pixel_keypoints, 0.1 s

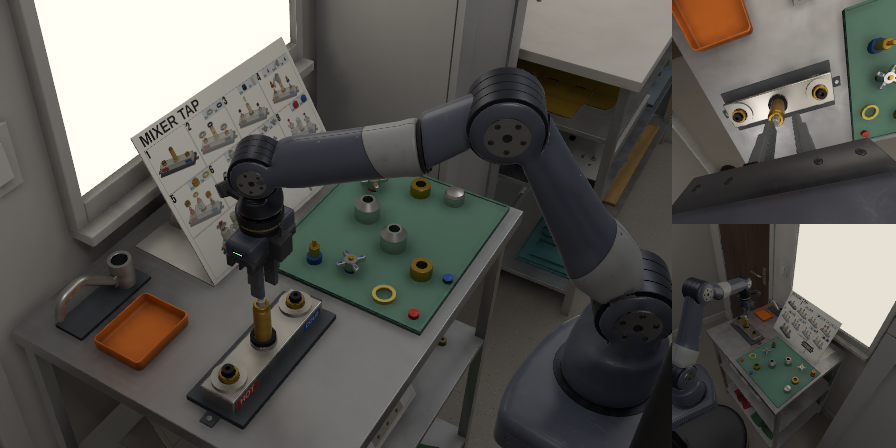R -109 91 1283, -1 75 66, 52 -56 65, 25. Base. Camera 1917, 1 -76 -65

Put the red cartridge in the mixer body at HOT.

R439457523433560520452532523 B500500500
